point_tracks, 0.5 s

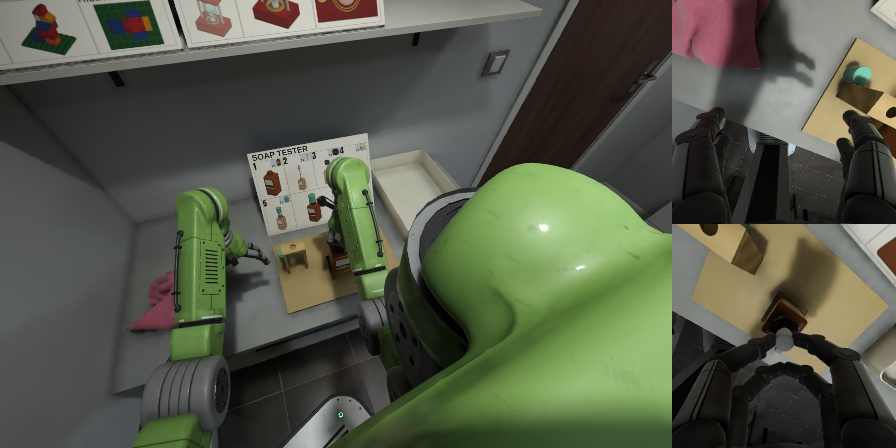R 26 52 799, 0 62 79, 58 -64 50, 13, tips 18 -14 145, 18 15 146, -18 5 142, -18 -5 142. L -256 128 730, 0 62 78, 75 -52 41, 126, tips 18 74 147, 18 -74 147, -18 -74 147, -18 74 147. Base. Camera 1641, 0 -62 -79
0: (345.0, 214.1, 0.705)
1: (340.7, 245.0, 0.791)
2: (347.2, 237.2, 0.808)
3: (0.018, -0.014, 0.145)
4: (0.018, 0.015, 0.146)
5: (-0.018, 0.005, 0.142)
6: (-0.018, -0.005, 0.142)
10: (222.8, 246.7, 0.636)
11: (261.1, 256.1, 0.760)
12: (211.4, 289.2, 0.700)
13: (0.018, 0.074, 0.147)
14: (0.018, -0.074, 0.147)
15: (-0.018, -0.074, 0.147)
16: (-0.018, 0.074, 0.147)
base: (0.000, 0.000, 0.000)

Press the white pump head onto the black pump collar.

0: (345.0, 214.8, 0.707)
1: (340.3, 245.9, 0.792)
2: (347.4, 237.3, 0.811)
3: (0.018, -0.015, 0.145)
4: (0.018, 0.018, 0.147)
5: (-0.018, 0.006, 0.142)
6: (-0.018, -0.006, 0.142)
10: (222.8, 246.8, 0.636)
11: (261.1, 256.1, 0.760)
12: (211.4, 289.3, 0.700)
